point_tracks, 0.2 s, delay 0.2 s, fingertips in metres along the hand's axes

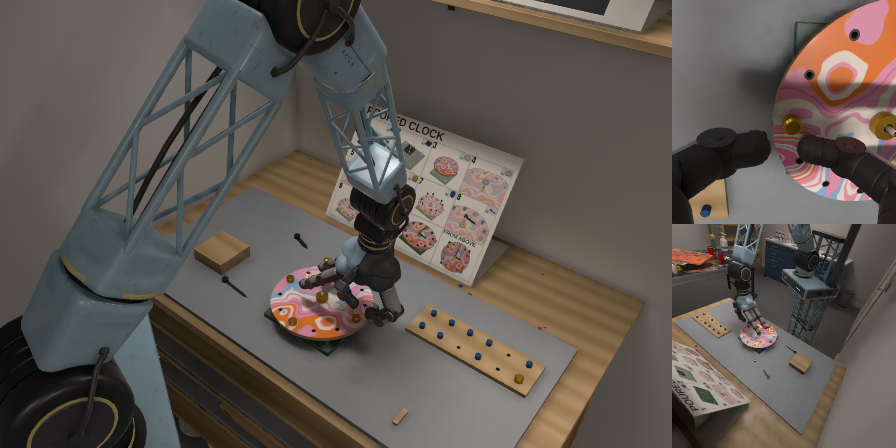R 49 168 1185, -10 76 64, -77 -47 43, 19, tips 0 -22 158, 30 121 160, 0 20 160, -30 123 158. Camera 1778, 2 -80 -59
0: (368.9, 265.4, 1.108)
1: (368.5, 315.0, 1.177)
2: (352.7, 304.4, 1.194)
3 thumb: (0.000, -0.022, 0.158)
4 index: (0.030, 0.121, 0.160)
5 middle: (0.000, 0.020, 0.160)
6 ring: (-0.030, 0.123, 0.158)

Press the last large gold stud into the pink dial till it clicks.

0: (415.5, 276.5, 1.080)
1: (412.5, 326.6, 1.149)
2: (395.1, 315.8, 1.165)
3 thumb: (0.000, -0.023, 0.158)
4 index: (0.030, 0.125, 0.157)
6 ring: (-0.030, 0.124, 0.158)
